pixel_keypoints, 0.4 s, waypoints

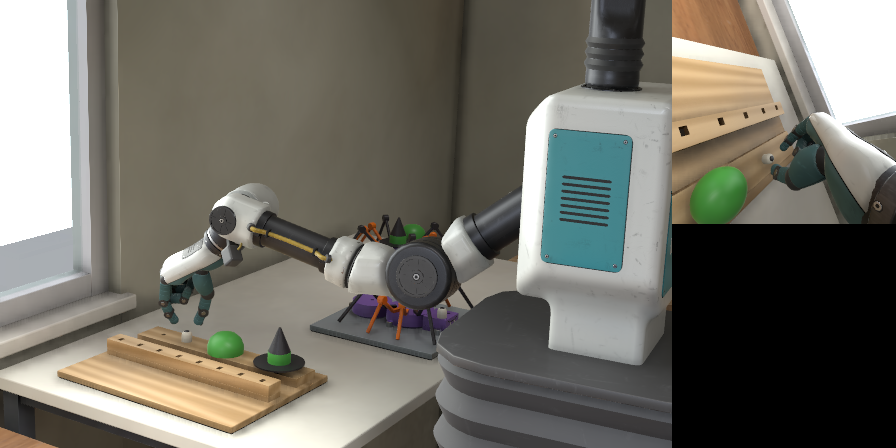R -242 150 1810, -3 87 49, -100 -4 1, 12, tips 15 28 125, 15 67 126, 6 44 74, -10 40 66, -22 39 59. Base. Camera 663, 3 -97 -24

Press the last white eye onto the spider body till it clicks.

R349561503359656503343655503t500500500i500500500m500499500r500500500l500500500 B500500500
